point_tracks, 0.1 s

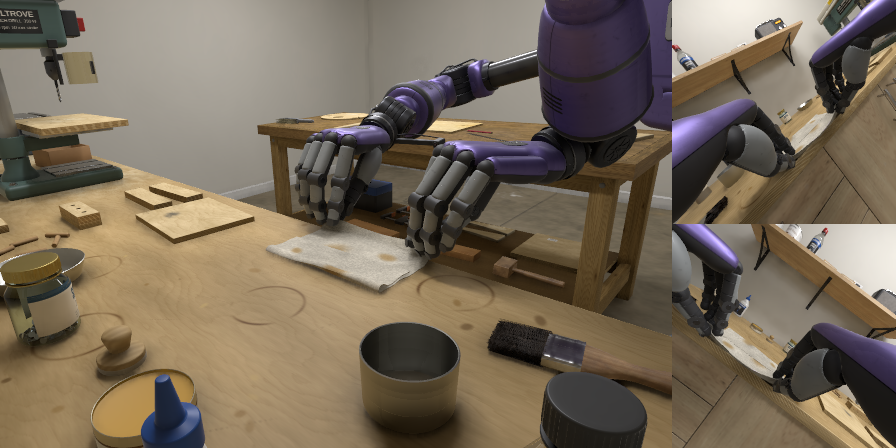R -6 -19 892, -31 93 -18, -50 -32 -81, 0, tips 26 68 219, 37 92 221, 7 88 220, -22 88 213, -48 92 191. L 147 26 748, -53 84 14, 81 45 39, 0, tips 26 -68 219, 37 -91 221, 7 -88 220, -22 -88 213, -48 -92 191. Camera 1216, -4 -94 -34
0: (350.2, 158.9, 0.914)
1: (334.5, 215.3, 0.900)
2: (329.5, 211.9, 0.884)
3: (0.026, 0.068, 0.219)
4: (0.037, 0.092, 0.221)
5: (0.007, 0.088, 0.220)
6: (-0.022, 0.088, 0.213)
7: (-0.048, 0.092, 0.191)
10: (463.6, 177.3, 0.732)
11: (427.0, 240.9, 0.752)
12: (418.3, 235.7, 0.745)
13: (0.026, -0.068, 0.219)
14: (0.037, -0.091, 0.221)
15: (0.007, -0.088, 0.220)
16: (-0.022, -0.088, 0.213)
17: (-0.048, -0.092, 0.191)

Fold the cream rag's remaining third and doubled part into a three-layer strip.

0: (345.2, 152.6, 0.898)
1: (333.1, 211.4, 0.897)
2: (327.6, 209.1, 0.881)
3: (0.027, 0.075, 0.217)
4: (0.036, 0.086, 0.219)
5: (0.007, 0.086, 0.219)
10: (456.4, 170.3, 0.720)
11: (426.0, 237.7, 0.747)
12: (416.2, 233.4, 0.739)
13: (0.027, -0.077, 0.216)
14: (0.036, -0.084, 0.219)
15: (0.007, -0.086, 0.219)
